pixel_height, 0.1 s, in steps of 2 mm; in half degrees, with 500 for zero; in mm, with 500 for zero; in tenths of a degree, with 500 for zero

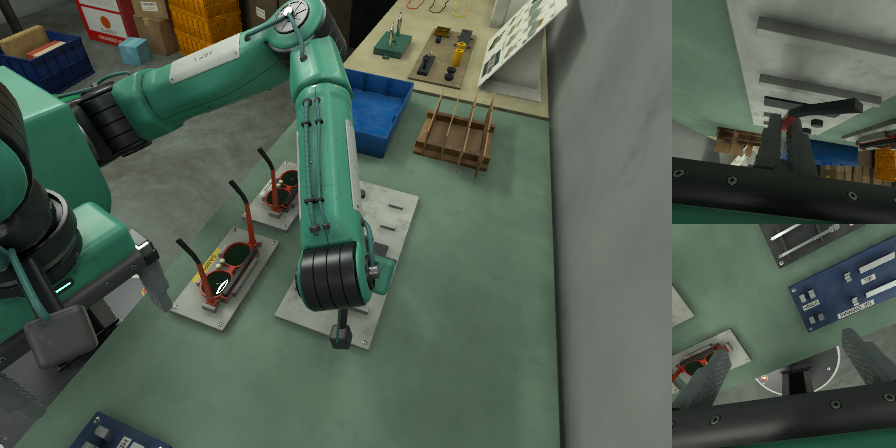R -188 325 158, 0 100 0, -58 0 -81, 110. L 72 501 406, 26 68 69, -94 1 35, 7. Base. Camera 1343, 4 72 69, 100 -5 0

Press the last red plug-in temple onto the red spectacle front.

R101342509500500500500 L359237425482500508493 B500500500
